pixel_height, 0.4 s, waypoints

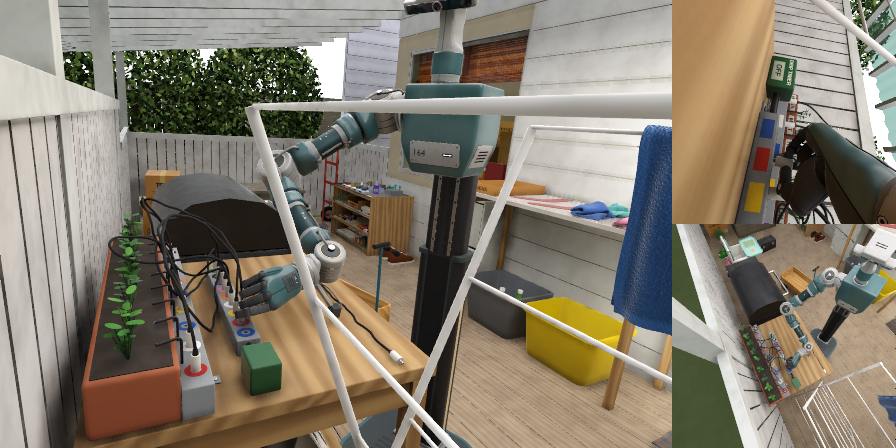R -171 373 724, -90 44 -7, -4 -24 -97, 0, tips 15 39 105, 18 60 106, 7 45 63, -10 43 56, -22 42 51. Base. Camera 421, 2 25 97, 100 -6 0

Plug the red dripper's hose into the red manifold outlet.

R235320031492504499500t507526480i506475482m500500500r500500500l500500500
